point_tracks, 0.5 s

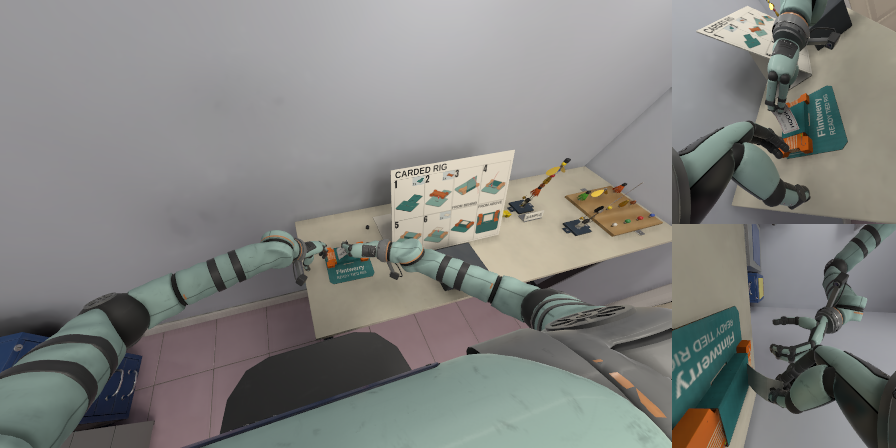R 36 70 716, -45 -15 88, -89 -1 -46, 0, tips 14 33 104, 19 41 105, 4 41 105. L -63 116 691, -1 61 80, -68 58 -45, 48, tips 13 -9 104, 18 -69 105, 4 -70 105. Base. Head -15 51. Camera 681, 1 -60 -80
0: (368.0, 255.2, 0.611)
1: (348.9, 244.9, 0.721)
2: (343.5, 245.1, 0.712)
3: (0.014, 0.033, 0.104)
4: (0.019, 0.041, 0.105)
5: (0.004, 0.041, 0.105)
10: (311.9, 239.3, 0.595)
11: (306.6, 268.0, 0.675)
12: (322.4, 253.5, 0.706)
13: (0.013, -0.009, 0.104)
14: (0.018, -0.069, 0.105)
15: (0.004, -0.070, 0.105)
base: (0.000, 0.000, 0.000)
head: (-0.260, 0.891)

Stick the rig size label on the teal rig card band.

0: (370.3, 256.1, 0.619)
1: (351.1, 245.7, 0.729)
2: (345.8, 245.9, 0.720)
3: (0.015, 0.043, 0.100)
4: (0.017, 0.033, 0.102)
5: (0.004, 0.036, 0.102)
10: (311.8, 239.5, 0.595)
11: (306.5, 268.1, 0.675)
12: (322.3, 253.6, 0.706)
13: (0.013, -0.009, 0.105)
